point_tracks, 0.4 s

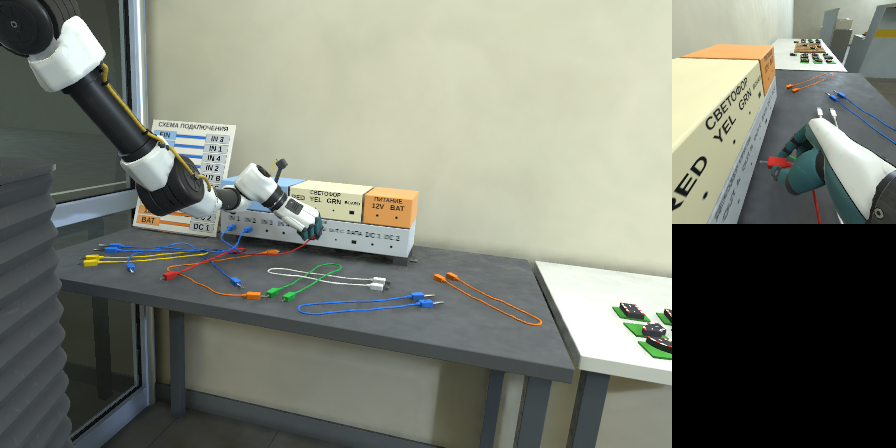R -63 30 1272, 21 68 70, 90 15 -41, 3, tips 18 33 124, 16 58 125, 6 45 63, -10 43 56, -22 42 51. Base. Camera 395, 6 -97 -23
0: (300.1, 202.8, 1.187)
1: (307.8, 233.6, 1.276)
2: (315.5, 235.0, 1.267)
3: (0.018, 0.033, 0.124)
4: (0.016, 0.058, 0.125)
5: (0.006, 0.045, 0.063)
6: (-0.010, 0.043, 0.056)
7: (-0.022, 0.042, 0.051)
base: (0.000, 0.000, 0.000)

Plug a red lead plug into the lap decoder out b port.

0: (300.1, 205.8, 1.193)
1: (308.4, 236.5, 1.281)
2: (314.8, 237.7, 1.273)
3: (0.015, 0.050, 0.118)
4: (0.019, 0.040, 0.118)
6: (-0.011, 0.043, 0.056)
